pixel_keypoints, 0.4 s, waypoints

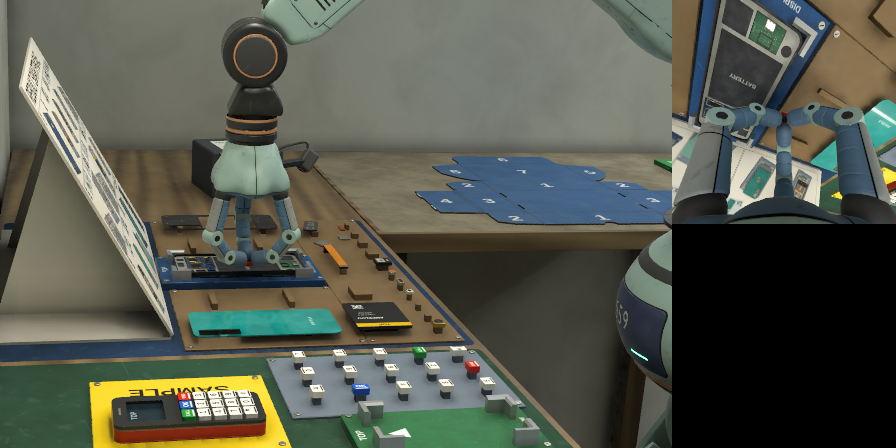R -105 46 1336, -5 96 27, 22 28 -93, 8, tips 0 -11 133, 11 6 133, -10 6 133. Base. Camera 435, 6 -96 -26

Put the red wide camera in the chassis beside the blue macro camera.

R370400515367540513368549516t500501499i498499499m502499499
